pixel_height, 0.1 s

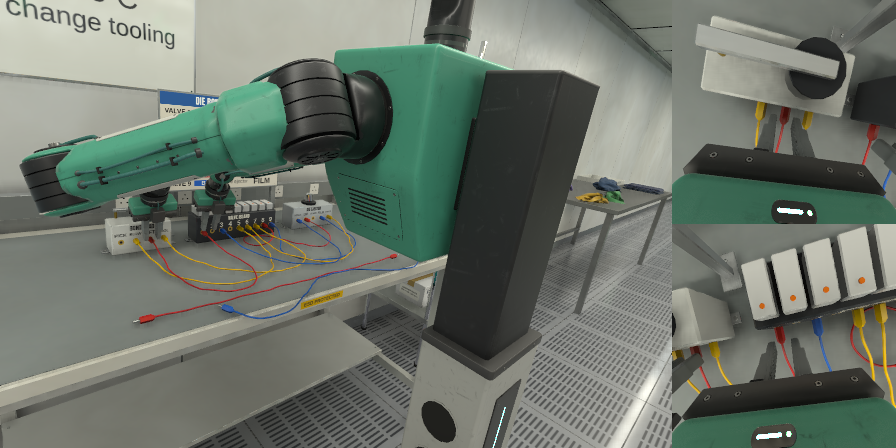R -353 389 1106, -25 93 26, 79 4 61, 22. L -481 398 1006, -20 94 29, 74 -5 67, 22. Base. Camera 457, 3 29 96, 99 -11 0

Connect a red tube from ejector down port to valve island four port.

R227222085500516500500 L151231078500483500500
